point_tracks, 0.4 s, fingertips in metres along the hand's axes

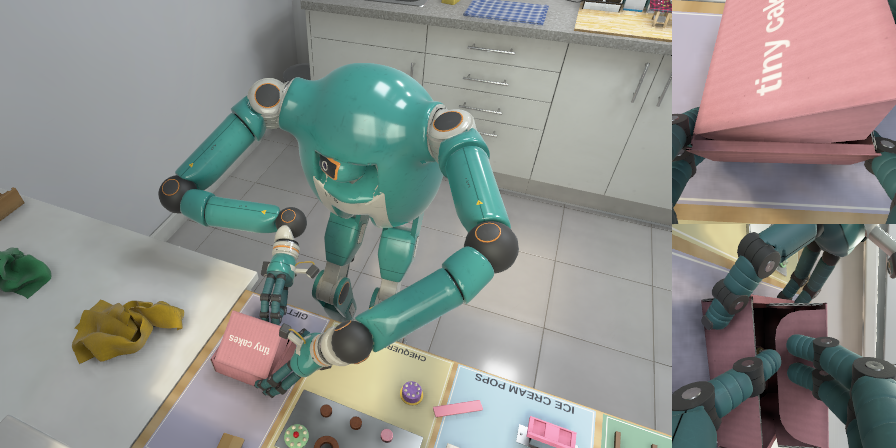R -133 205 1042, -13 89 -44, -17 -46 -87, 4, tips 0 -11 145, 12 10 146, -12 10 146. L -118 285 1023, -62 35 70, 40 -63 66, 104, tips 0 61 146, 12 -60 147, -12 -60 147. Base. Camera 931, -4 -73 -68
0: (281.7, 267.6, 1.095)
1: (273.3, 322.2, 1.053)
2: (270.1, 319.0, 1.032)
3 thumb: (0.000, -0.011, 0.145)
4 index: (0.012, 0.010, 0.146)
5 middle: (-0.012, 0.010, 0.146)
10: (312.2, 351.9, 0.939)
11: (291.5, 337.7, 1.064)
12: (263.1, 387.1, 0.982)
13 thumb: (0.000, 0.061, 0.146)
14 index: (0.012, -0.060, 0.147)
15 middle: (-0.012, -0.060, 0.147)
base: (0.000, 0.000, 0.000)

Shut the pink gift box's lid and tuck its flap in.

0: (281.4, 267.8, 1.094)
1: (273.4, 322.8, 1.054)
2: (269.8, 319.2, 1.030)
3 thumb: (0.000, -0.013, 0.145)
4 index: (0.012, 0.013, 0.146)
5 middle: (-0.012, 0.014, 0.147)
10: (312.3, 351.8, 0.939)
11: (290.2, 340.2, 1.060)
12: (265.0, 383.5, 0.988)
13 thumb: (0.000, 0.052, 0.148)
14 index: (0.012, -0.049, 0.148)
15 middle: (-0.012, -0.049, 0.148)
